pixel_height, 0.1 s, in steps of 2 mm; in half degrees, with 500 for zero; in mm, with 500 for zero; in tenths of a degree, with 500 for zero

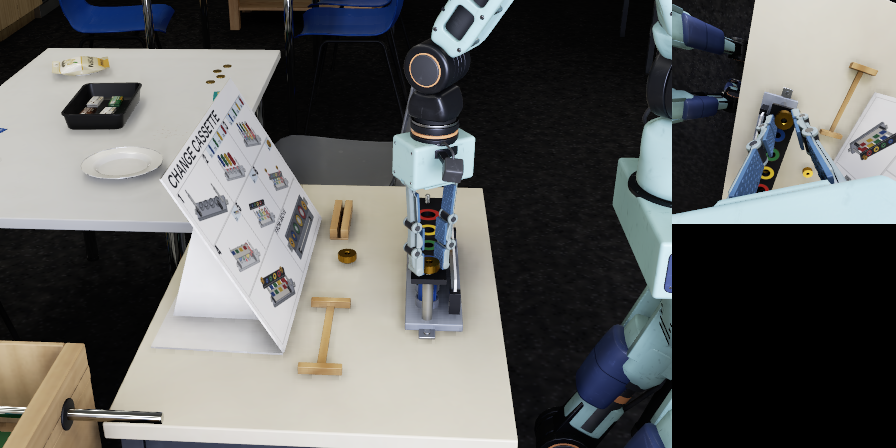R 122 632 1142, -1 100 0, -89 -1 -46, 28. Base. Camera 1548, -1 45 89, 100 2 0

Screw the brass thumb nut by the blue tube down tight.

R428254458500556500491 B500500500
